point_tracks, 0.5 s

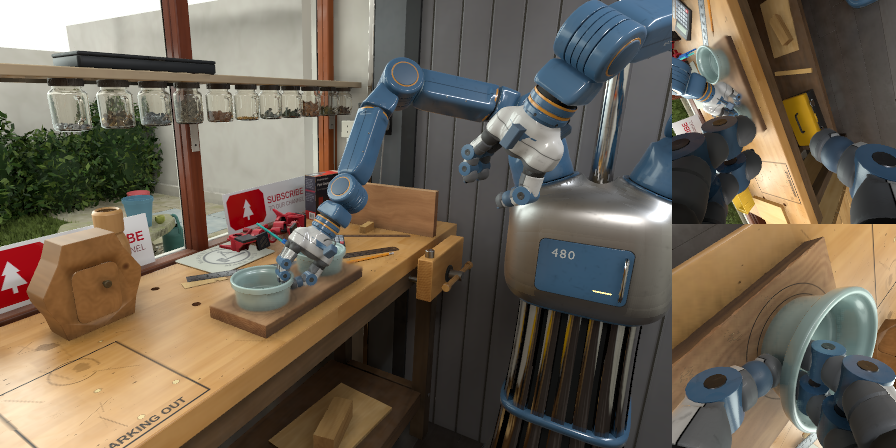R -94 114 944, -55 83 -9, -73 -53 -42, 5, tips 0 -12 116, 14 17 117, -15 14 120. L 232 -62 653, -33 69 65, 51 71 -49, 36, tips 0 30 116, 15 -29 117, -15 -28 117. Camera 441, 0 -96 -28
0: (322.1, 229.9, 0.955)
1: (295.5, 279.2, 0.950)
2: (286.5, 273.6, 0.939)
3: (0.000, -0.012, 0.116)
4: (0.014, 0.017, 0.117)
5: (-0.015, 0.014, 0.120)
10: (543.5, 112.2, 0.576)
11: (505.3, 193.9, 0.640)
12: (479.1, 168.8, 0.667)
13: (0.000, 0.030, 0.116)
14: (0.015, -0.029, 0.117)
15: (-0.015, -0.028, 0.117)

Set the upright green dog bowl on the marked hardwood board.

0: (322.6, 230.3, 0.955)
1: (300.0, 282.1, 0.954)
2: (282.5, 271.1, 0.934)
3: (0.000, -0.028, 0.115)
4: (0.015, 0.030, 0.116)
5: (-0.016, 0.028, 0.117)
10: (543.6, 112.4, 0.576)
11: (505.4, 194.2, 0.639)
12: (479.2, 168.9, 0.667)
